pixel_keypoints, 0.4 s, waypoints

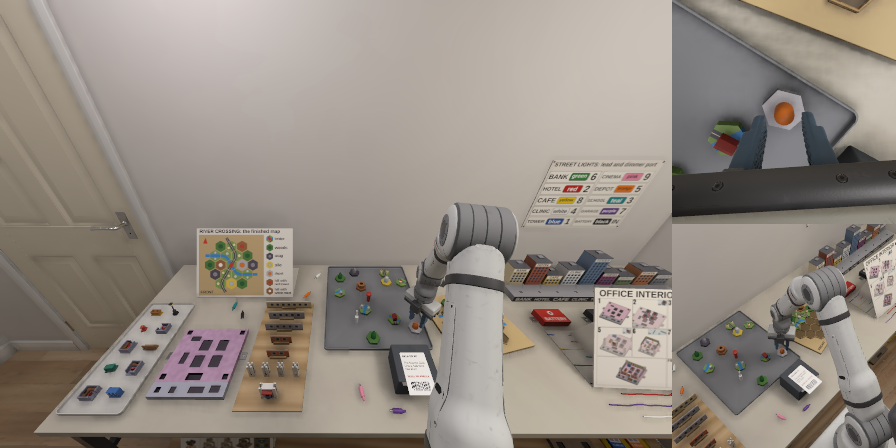R 297 352 821, 0 87 50, 59 40 -70, 33. Base. Camera 770, 0 -87 -50

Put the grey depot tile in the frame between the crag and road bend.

R585615517572641516585656516 B500500500
